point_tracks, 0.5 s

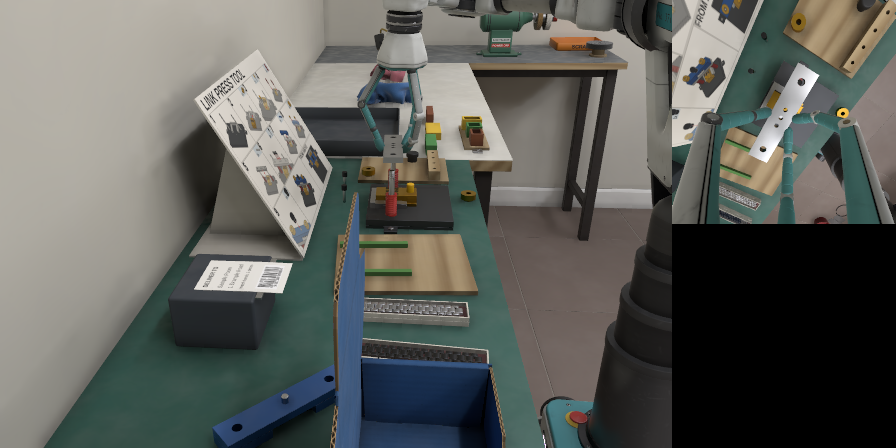R 111 -142 1107, 0 88 47, 99 5 -9, 29, tips 0 -28 199, 12 14 197, -10 14 197. Base. Camera 480, -2 -90 -43
0: (400.0, 79.2, 1.051)
1: (382.8, 144.4, 1.109)
2: (410.0, 145.4, 1.105)
3: (0.000, -0.028, 0.199)
4: (0.012, 0.014, 0.197)
5: (-0.010, 0.014, 0.197)
base: (0.000, 0.000, 0.000)

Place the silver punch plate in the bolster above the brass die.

0: (399.7, 84.0, 1.054)
1: (386.6, 148.7, 1.113)
2: (405.5, 149.5, 1.110)
3: (0.000, -0.007, 0.193)
4: (0.004, 0.002, 0.193)
5: (-0.001, 0.000, 0.192)
